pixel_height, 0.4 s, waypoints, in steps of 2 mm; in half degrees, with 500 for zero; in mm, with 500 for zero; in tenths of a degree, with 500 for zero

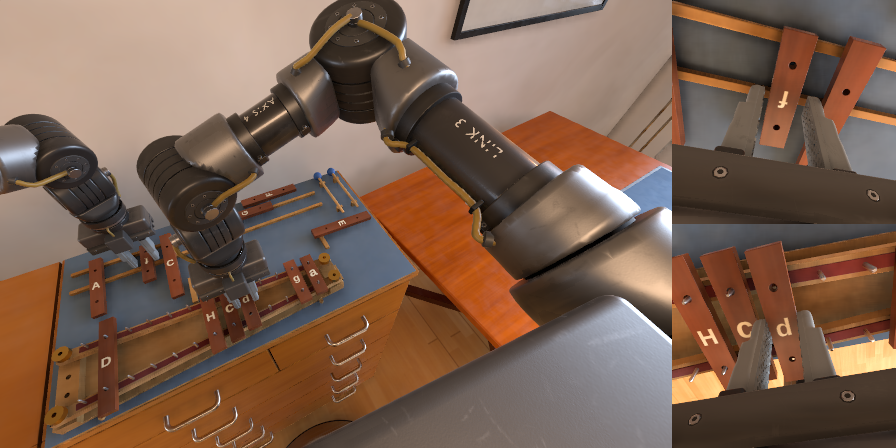R -168 500 249, 0 100 0, 89 0 46, 23. L -418 530 358, 0 100 0, 88 0 47, 33. Base. Camera 1521, 0 76 65, 100 0 0

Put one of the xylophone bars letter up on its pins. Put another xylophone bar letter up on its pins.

R245297508500499500515 L144258491501499500467 B500500500
